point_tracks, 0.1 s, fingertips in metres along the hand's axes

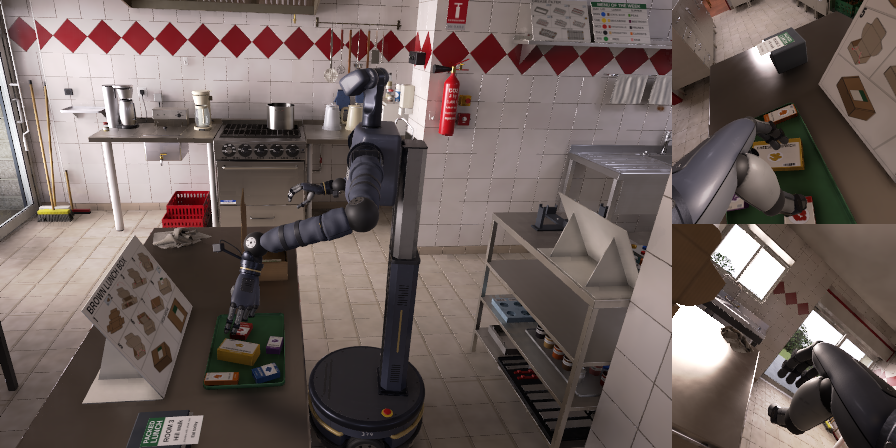R -188 -99 2170, -69 70 19, -71 -61 -35, 35, tips 15 22 124, 21 73 125, 4 72 125, -13 73 122, -28 75 109. L -295 268 1327, -36 81 46, -12 -53 84, 70, tips 15 -4 125, 24 -89 126, 6 -89 125, -10 -40 66, -21 -40 59. Base. Camera 1740, 3 -92 -38
0: (311.8, 182.9, 2.147)
1: (298.6, 205.3, 2.180)
2: (289.6, 197.8, 2.160)
3 thumb: (0.015, 0.022, 0.124)
4 index: (0.021, 0.073, 0.125)
5 middle: (0.004, 0.072, 0.125)
6 ring: (-0.013, 0.073, 0.122)
7 little: (-0.028, 0.075, 0.109)
10: (241.9, 286.1, 1.272)
11: (231.4, 307.2, 1.365)
12: (229.3, 329.6, 1.289)
13 thumb: (0.015, -0.004, 0.125)
14 index: (0.024, -0.089, 0.126)
15 middle: (0.006, -0.089, 0.125)
16 ring: (-0.010, -0.040, 0.066)
17 little: (-0.021, -0.040, 0.059)
base: (0.000, 0.000, 0.000)

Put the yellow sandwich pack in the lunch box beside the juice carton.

0: (311.8, 182.9, 2.146)
1: (298.6, 205.3, 2.180)
2: (289.6, 197.8, 2.160)
10: (239.4, 288.2, 1.264)
11: (234.7, 311.7, 1.358)
12: (228.9, 333.2, 1.277)
14 index: (0.024, -0.090, 0.126)
15 middle: (0.006, -0.090, 0.125)
